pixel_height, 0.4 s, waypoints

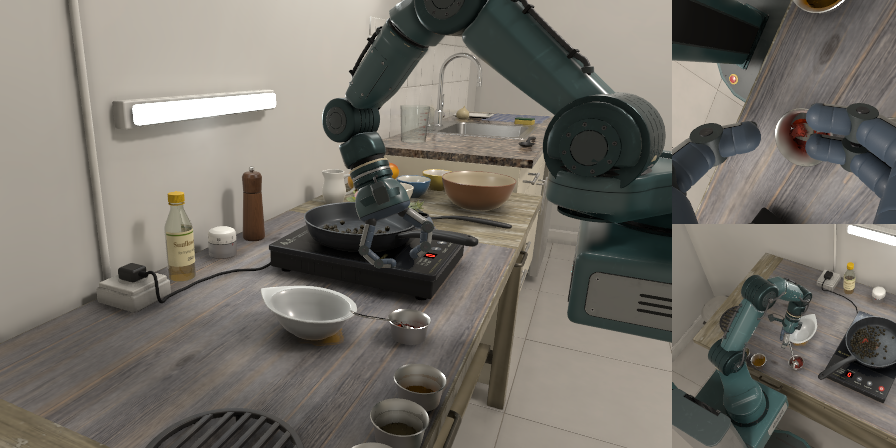R 103 280 707, 35 87 -35, -93 35 -8, 23, tips 0 -19 108, 10 18 109, -10 18 109. Camera 426, 0 30 95, 100 -1 0

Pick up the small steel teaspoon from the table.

R389264143519545515501t500500500i500500500m500500500
